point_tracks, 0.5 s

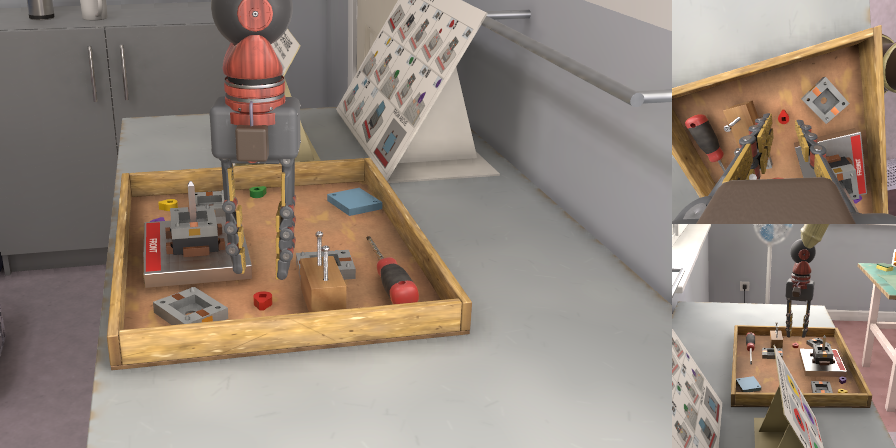R -86 35 994, 0 92 39, -100 -1 3, 37. Base. Camera 494, 0 -92 -40
0: (256.2, 153.3, 0.947)
1: (284.7, 253.9, 0.993)
2: (235.0, 253.1, 0.995)
base: (0.000, 0.000, 0.000)

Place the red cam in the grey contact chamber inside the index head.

0: (257.4, 181.7, 0.959)
1: (285.5, 279.7, 1.005)
2: (236.4, 278.9, 1.007)
